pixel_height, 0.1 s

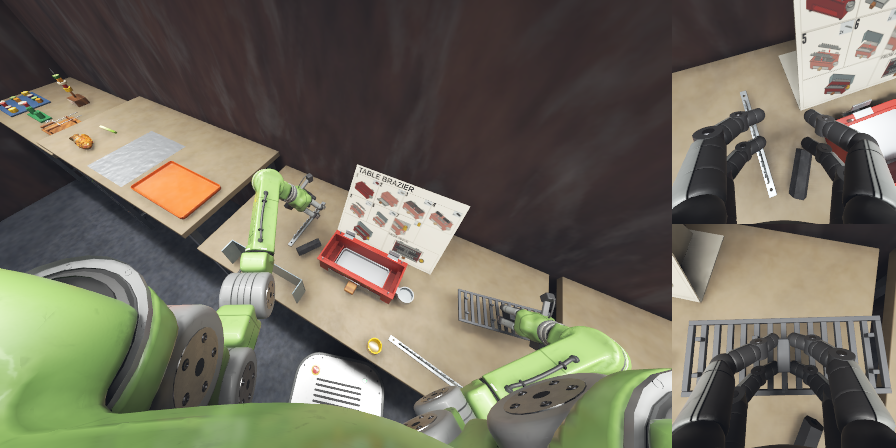R 523 707 169, 14 87 48, 96 0 -29, 7, tips 18 -12 146, 18 12 146, -18 12 146, -18 -12 146. L -81 655 552, 45 82 36, 63 -1 -78, 43, tips 19 30 146, 18 -29 147, -18 -29 147, -18 29 147. Base. Camera 815, 0 81 58, 100 0 0

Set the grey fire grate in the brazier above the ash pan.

R510314109500500500493t500524487i500467479m500469481r500533480 L314205160500500500499t500500500i500500500m500500500r500500500 B500501499
